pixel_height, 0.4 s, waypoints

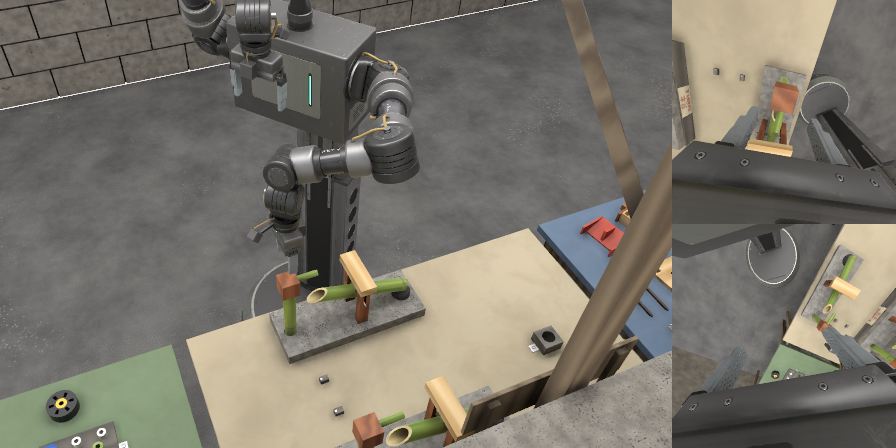R -157 897 1258, 0 100 0, 88 0 -47, 110. L -89 1201 1025, 0 100 0, -40 0 92, 68. Base. Camera 1551, 2 72 69, 100 -3 0

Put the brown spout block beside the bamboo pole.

done
